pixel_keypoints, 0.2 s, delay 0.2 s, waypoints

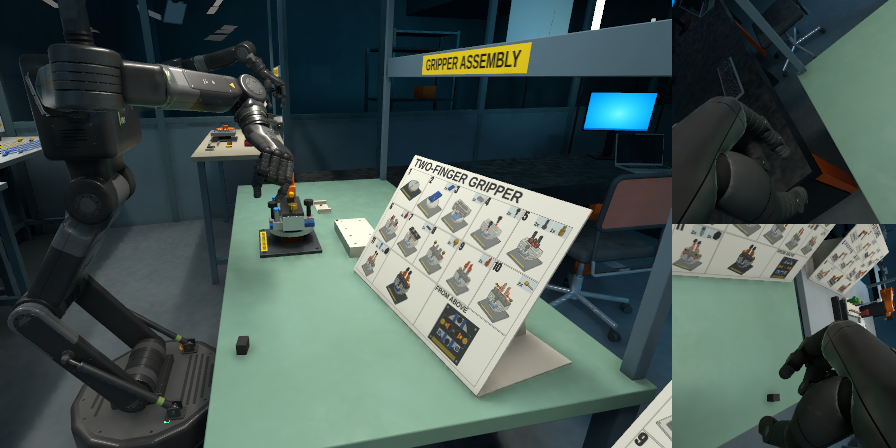R -140 -62 798, -20 98 2, 84 19 -51, 25, tips 15 20 124, 15 75 125, 6 44 74, -10 40 66, -21 39 59. L -240 -478 1553, 0 93 36, -98 7 -19, 17, tips 15 -24 124, 16 -69 126, 7 -43 74, -10 -40 66, -21 -39 60. Base. Camera 429, 0 -94 -35

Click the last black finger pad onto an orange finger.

R435399366415490390425499379t500500499i500499500m500500500r500499499l500500500 L438273500434321499446321501t500500500i500500500m500500499r500500498l500500500 B500500500
